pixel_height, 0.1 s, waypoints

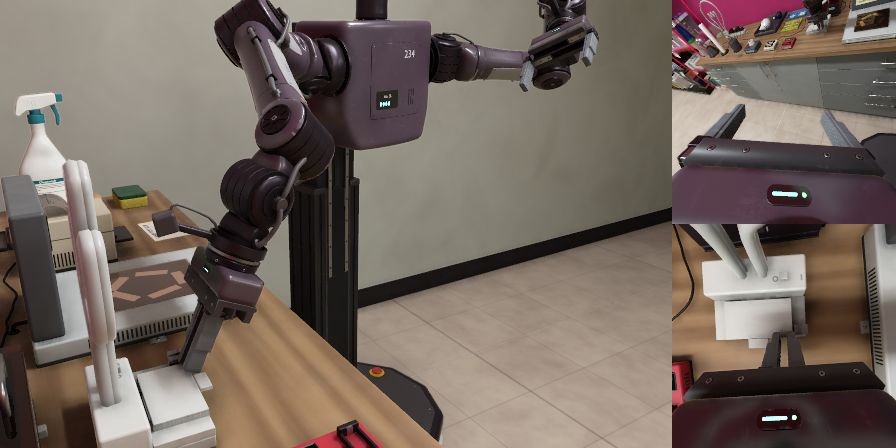R -169 370 594, -38 90 -22, -49 0 87, 9. L 403 88 1110, -35 51 -79, -69 43 59, 110. Camera 415, 0 33 94, 100 0 0

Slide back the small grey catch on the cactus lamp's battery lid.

R199351049497494503491 L554071327500500500500
